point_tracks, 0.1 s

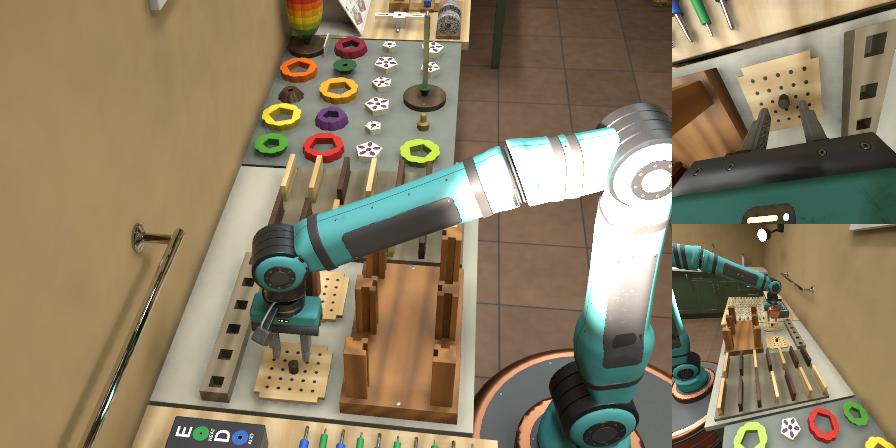R -76 220 1362, 4 75 66, -99 -6 14, 40. Camera 1928, -5 -75 -66
0: (284.7, 303.3, 1.283)
1: (307.7, 352.5, 1.358)
2: (273.7, 349.5, 1.366)

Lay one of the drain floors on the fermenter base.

0: (284.9, 304.8, 1.286)
1: (307.9, 353.9, 1.361)
2: (274.0, 350.9, 1.369)
